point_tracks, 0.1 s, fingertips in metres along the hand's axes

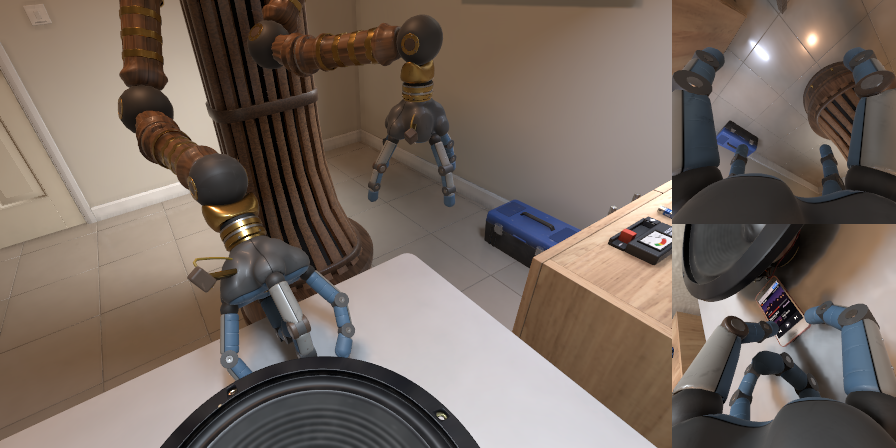R -39 184 480, 46 87 -19, -28 34 90, 0, tips 0 -25 179, 52 0 179, 0 -26 114, -52 0 179. L 175 -101 829, 8 82 57, -86 34 -37, 195, tips 0 110 179, 110 0 179, 0 -110 179, -110 0 179. Camera 460, -8 -82 -56
0: (265.4, 281.7, 0.503)
1: (306.3, 364.5, 0.471)
2: (303.2, 364.5, 0.489)
3 thumb: (0.000, -0.025, 0.179)
4 index: (0.052, 0.000, 0.179)
5 middle: (0.000, -0.026, 0.114)
6 ring: (-0.052, 0.000, 0.179)
10: (415.0, 126.1, 0.761)
11: (373.2, 193.0, 0.789)
12: (448.9, 164.3, 0.869)
13 thumb: (0.000, 0.110, 0.179)
14 index: (0.110, 0.000, 0.179)
15 middle: (0.000, -0.110, 0.179)
16 ring: (-0.110, 0.000, 0.179)

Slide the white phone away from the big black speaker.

0: (265.2, 293.9, 0.500)
1: (307.0, 377.7, 0.468)
2: (303.7, 377.3, 0.486)
5 middle: (0.000, -0.026, 0.113)
10: (414.9, 126.2, 0.761)
11: (373.1, 193.0, 0.789)
12: (448.8, 164.5, 0.869)
